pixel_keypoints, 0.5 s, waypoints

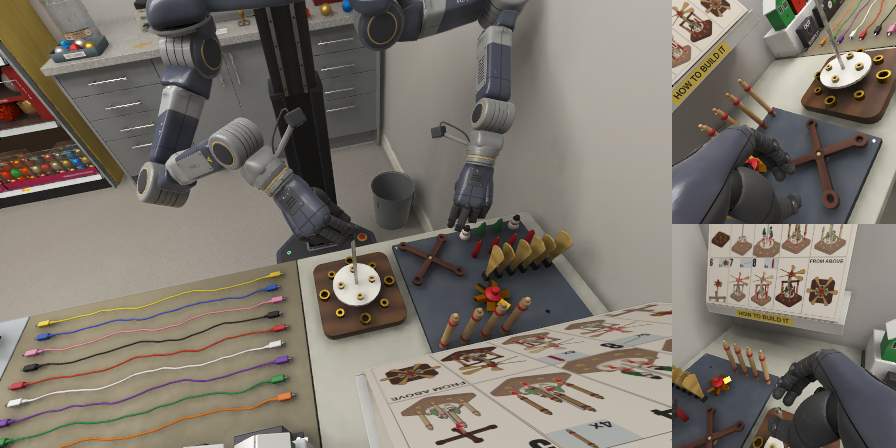R 22 1 594, 69 30 66, 30 71 -64, 17, tips 15 31 125, 23 63 125, 6 63 125, -10 40 66, -22 39 60. L 285 -11 767, 4 68 74, 34 -70 63, 19, tips 15 -29 125, 24 -64 126, 7 -64 126, -10 -40 66, -21 -39 59. Base. Camera 708, -9 -65 -76

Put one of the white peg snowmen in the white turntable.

R462465500507487503515511497t500499500i500500500m500500500r500500500l500500500 L645442567635487559629505560t500501500i500500500m500500500r500500500l500500500 B500500500
